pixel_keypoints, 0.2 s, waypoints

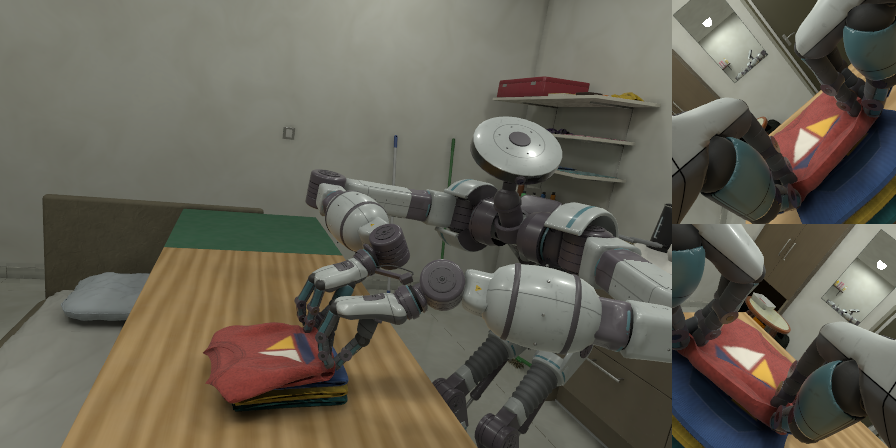R -54 219 1018, -45 89 11, -76 -32 -56, 0, tips 22 48 154, 30 67 156, 5 60 153. L -7 256 889, -45 89 11, 89 44 11, 0, tips 24 -45 154, 29 -65 155, 11 -61 155. Base. Camera 551, 11 -97 -22

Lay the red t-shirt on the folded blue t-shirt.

R499575500478648500471645500t505539482i499472487m501492496 L523616499500701500491694500t502462483i499524488m497512493 B500500500
